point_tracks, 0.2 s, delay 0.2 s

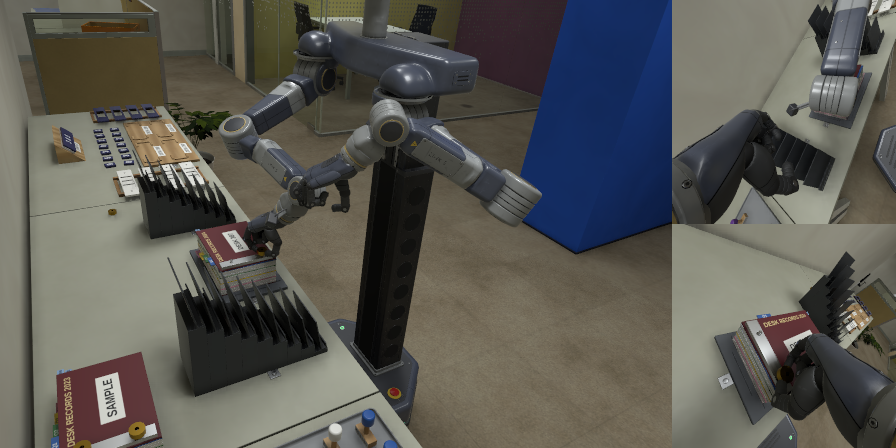R -188 78 1251, -7 87 49, -88 -28 37, 10, tips 18 29 107, 18 63 108, 6 46 62, -10 43 56, -22 42 51. L -29 -25 1008, -7 86 50, 99 12 -7, 23, tips 17 -20 106, 17 -73 108, 6 -43 74, -10 -40 66, -21 -39 60. Base. Camera 795, 6 -87 -49
0: (261.0, 212.4, 1.192)
1: (266.2, 255.5, 1.245)
2: (256.4, 251.8, 1.256)
3: (0.018, 0.029, 0.107)
4: (0.018, 0.063, 0.108)
5: (0.006, 0.046, 0.062)
6: (-0.010, 0.043, 0.056)
7: (-0.022, 0.042, 0.051)
10: (324.2, 156.5, 0.949)
11: (331.0, 212.0, 1.007)
12: (310.5, 209.6, 1.010)
13: (0.017, -0.020, 0.106)
14: (0.017, -0.073, 0.108)
15: (0.006, -0.043, 0.074)
16: (-0.010, -0.040, 0.066)
17: (-0.021, -0.039, 0.060)
base: (0.000, 0.000, 0.000)

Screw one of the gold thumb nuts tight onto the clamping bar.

0: (260.3, 212.3, 1.191)
1: (267.9, 253.8, 1.251)
2: (253.3, 253.2, 1.249)
3: (0.018, 0.024, 0.108)
4: (0.017, 0.068, 0.108)
7: (-0.022, 0.042, 0.050)
10: (324.0, 156.5, 0.949)
11: (331.0, 212.0, 1.007)
12: (310.4, 209.6, 1.010)
13: (0.016, -0.021, 0.107)
15: (0.006, -0.044, 0.074)
